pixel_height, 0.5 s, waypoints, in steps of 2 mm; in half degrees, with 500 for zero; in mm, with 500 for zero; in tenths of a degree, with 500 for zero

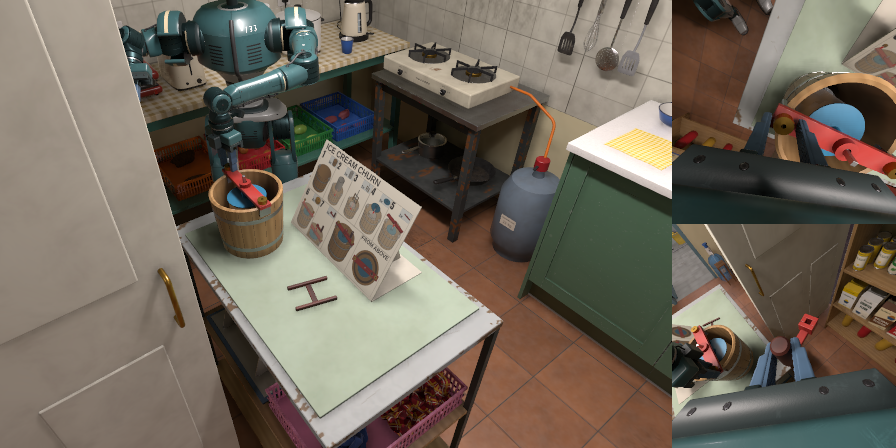R -586 605 1239, 7 64 -77, -100 0 -9, 21. L -328 783 1213, 0 100 0, 76 0 -65, 35. Base. Camera 1835, 0 64 77, 100 0 0

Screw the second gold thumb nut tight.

R129106615500500500480 L228164526500406500500 B500500500
